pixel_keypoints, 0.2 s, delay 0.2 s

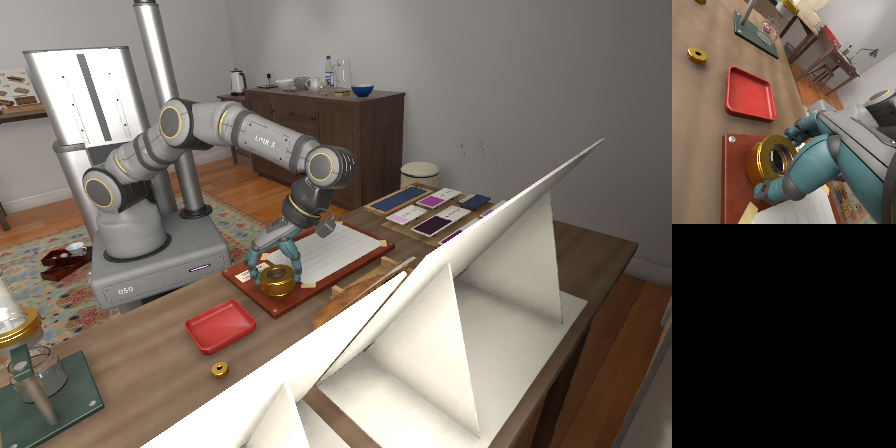R -104 91 631, 5 89 45, -100 4 4, 53, tips 13 4 105, 18 71 105, 3 70 106. Base. Camera 1144, -5 -89 -45

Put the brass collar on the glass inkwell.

R431485499463572513417584485t499495500i500503500m500504500 B500500500
